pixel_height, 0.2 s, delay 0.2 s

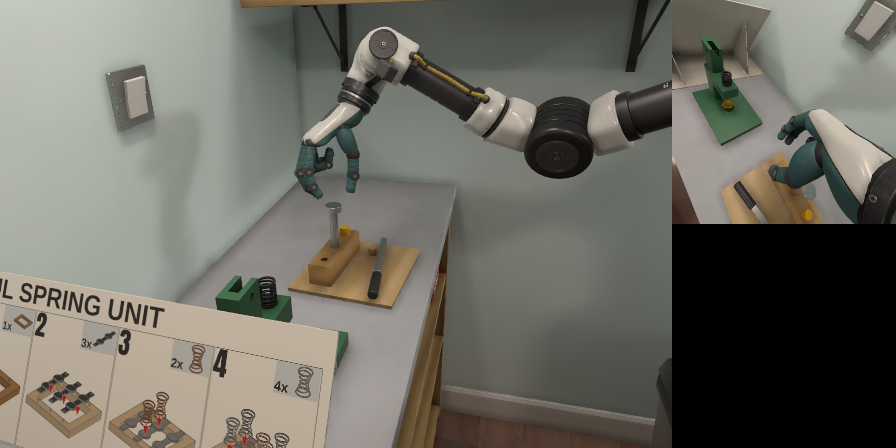R -18 308 810, 9 97 -24, -97 3 -24, 41, tips 15 19 125, 24 75 125, 7 75 126, -10 40 66, -21 39 60. Base. Camera 518, -2 42 91, 100 4 0

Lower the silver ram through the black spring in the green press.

R333180189525517507499t500500500i500500500m500500500r500500499l500500500 B500500500
